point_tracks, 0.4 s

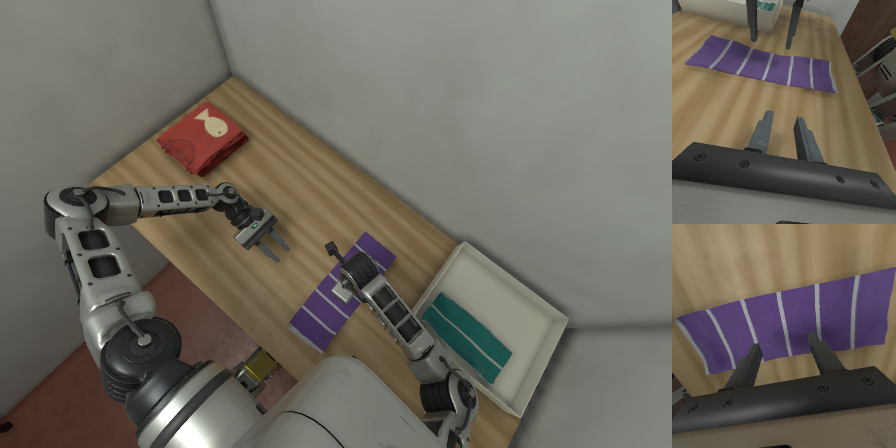R 31 164 803, -8 34 94, 62 -72 31, 64. L -153 80 829, 62 71 34, -65 71 -29, 30. Base. Camera 1653, 8 -34 -94
0: (352.6, 276.8, 0.691)
1: (336.8, 297.2, 0.790)
2: (356.0, 272.3, 0.816)
10: (248.0, 221.1, 0.789)
11: (273.0, 258.8, 0.822)
12: (285.8, 245.4, 0.837)
base: (0.000, 0.000, 0.000)

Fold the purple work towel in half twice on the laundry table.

0: (350.6, 276.8, 0.691)
1: (334.7, 297.4, 0.790)
2: (354.5, 273.1, 0.817)
10: (247.5, 220.4, 0.793)
11: (272.8, 258.0, 0.824)
12: (285.3, 244.6, 0.840)
